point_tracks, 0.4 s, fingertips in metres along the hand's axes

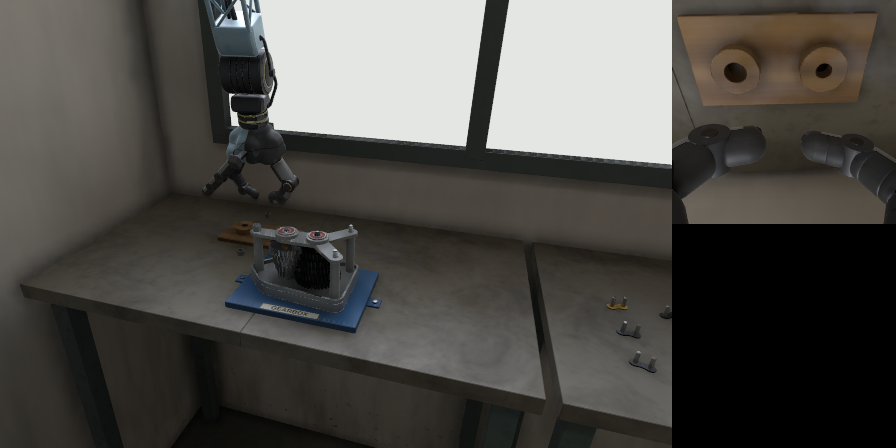R -158 -57 996, 2 81 59, -93 -20 30, 24, tips 0 -25 158, 30 125 157, 0 23 160, -30 125 157. Camera 463, 1 -90 -43
0: (256.5, 148.0, 0.925)
1: (272.1, 199.1, 0.989)
2: (254.3, 195.4, 1.003)
3 thumb: (0.000, -0.025, 0.158)
4 index: (0.030, 0.125, 0.157)
5 middle: (0.000, 0.023, 0.160)
6 ring: (-0.030, 0.125, 0.157)

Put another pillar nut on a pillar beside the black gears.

0: (266.8, 156.4, 0.996)
1: (275.0, 199.9, 1.076)
2: (256.1, 199.8, 1.068)
